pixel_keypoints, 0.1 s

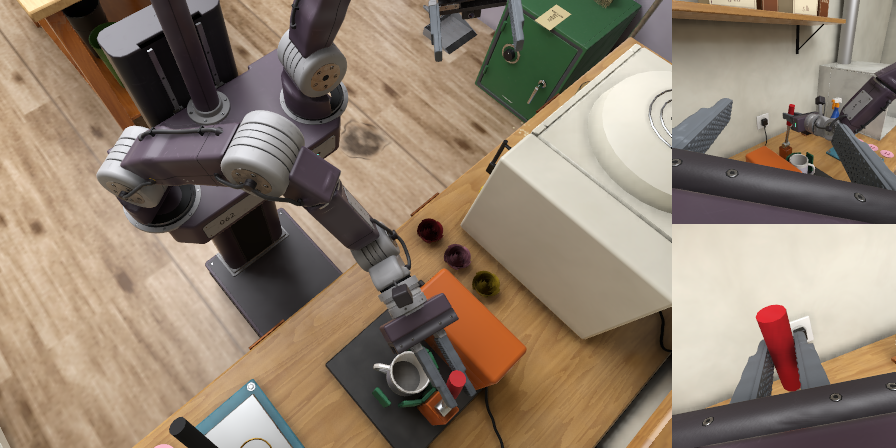R 189 261 692, 48 86 -19, -87 45 -18, 23. L 224 -282 710, -3 93 -36, -97 5 22, 110. Camera 1029, 1 -43 -90

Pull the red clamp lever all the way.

R562630555609721523599732530 L634151500598242500683224500
